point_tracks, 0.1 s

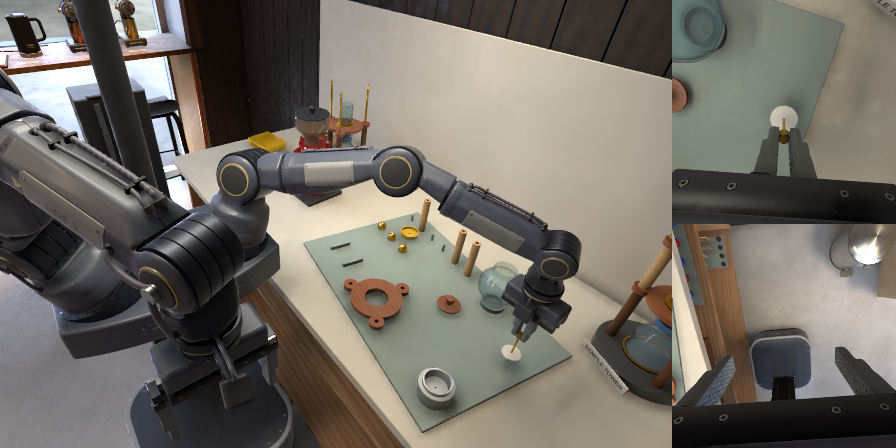R -135 211 483, -4 80 60, -80 33 -50, 110. L 387 227 836, 1 78 63, 59 50 -63, 11. Base. Camera 781, 4 -80 -60
0: (208.8, 335.3, 0.411)
1: (270.9, 370.4, 0.515)
2: (169.0, 429.6, 0.450)
10: (538.1, 293.2, 0.761)
11: (526.9, 336.4, 0.827)
12: (514.0, 326.5, 0.846)
base: (0.000, 0.000, 0.000)

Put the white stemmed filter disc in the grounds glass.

0: (208.5, 335.3, 0.411)
1: (270.7, 370.4, 0.515)
2: (168.8, 429.6, 0.450)
10: (543.4, 283.1, 0.744)
11: (529.3, 326.3, 0.814)
12: (520.6, 319.8, 0.826)
